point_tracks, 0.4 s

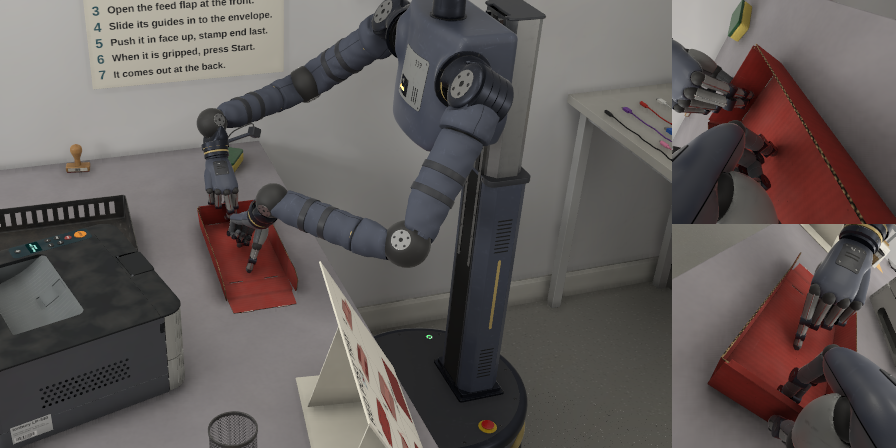R -259 -26 2278, -3 86 51, 30 49 -82, 0, tips 15 38 122, 21 53 125, 8 54 123, -10 42 56, -22 41 52. L -205 71 2147, -29 87 41, 28 48 -83, 65, tips 11 7 124, 11 -102 124, 6 -44 73, -10 -41 65, -21 -40 59. Base. Camera 1176, 3 -86 -51
0: (226.7, 168.4, 2.217)
1: (227.4, 210.4, 2.287)
2: (229.1, 214.5, 2.270)
3: (0.015, 0.038, 0.122)
4: (0.021, 0.053, 0.125)
5: (0.008, 0.054, 0.123)
6: (-0.010, 0.042, 0.056)
7: (-0.022, 0.041, 0.052)
10: (259.1, 208.2, 2.099)
11: (249.4, 263.6, 2.112)
12: (242.0, 244.8, 2.182)
13: (0.011, 0.007, 0.124)
14: (0.011, -0.102, 0.124)
15: (0.006, -0.044, 0.073)
16: (-0.010, -0.041, 0.065)
17: (-0.021, -0.040, 0.059)
base: (0.000, 0.000, 0.000)

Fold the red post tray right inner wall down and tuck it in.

0: (225.2, 172.0, 2.235)
1: (227.1, 216.0, 2.295)
2: (228.7, 219.3, 2.278)
3: (0.017, 0.055, 0.116)
4: (0.022, 0.045, 0.121)
5: (0.006, 0.046, 0.119)
7: (-0.021, 0.041, 0.051)
10: (259.1, 214.4, 2.107)
11: (250.7, 269.7, 2.118)
12: (243.5, 252.2, 2.189)
13: (0.015, 0.005, 0.125)
14: (0.015, -0.100, 0.125)
